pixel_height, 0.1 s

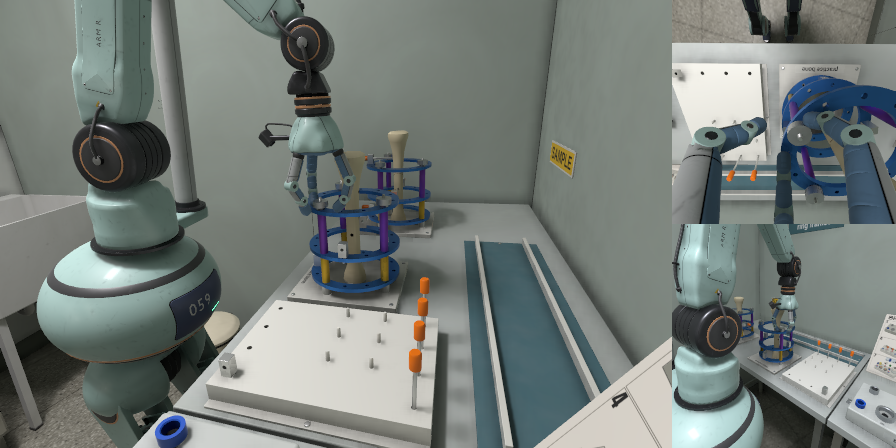R -38 176 623, 0 100 0, 73 0 69, 49, tips 0 -31 147, 33 14 148, -27 15 147. Base. Camera 349, -2 33 94, 100 6 0

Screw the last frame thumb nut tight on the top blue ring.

R315199177500500500494t500500500i488502498m500500500 B500500500
